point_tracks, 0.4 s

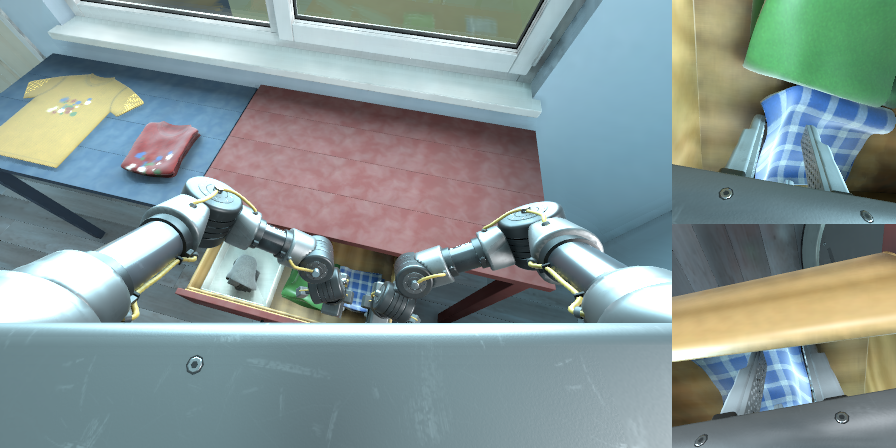R 100 243 803, -14 33 93, -24 90 -36, 36. L 18 225 812, 19 41 89, 24 -90 36, 36. Base. Head 0 61. Camera 1514, 0 -48 -88
0: (381.4, 303.6, 0.691)
1: (371.0, 296.6, 0.813)
2: (367.3, 315.9, 0.793)
10: (333.2, 291.6, 0.705)
11: (343.3, 289.6, 0.822)
12: (338.9, 308.5, 0.802)
base: (0.000, 0.000, 0.000)
head: (0.001, 1.071)

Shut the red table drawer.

0: (393.4, 287.0, 0.613)
1: (379.5, 284.9, 0.734)
2: (375.7, 305.8, 0.710)
10: (330.2, 271.9, 0.630)
11: (341.4, 275.4, 0.746)
12: (336.5, 295.7, 0.723)
head: (-0.001, 1.071)
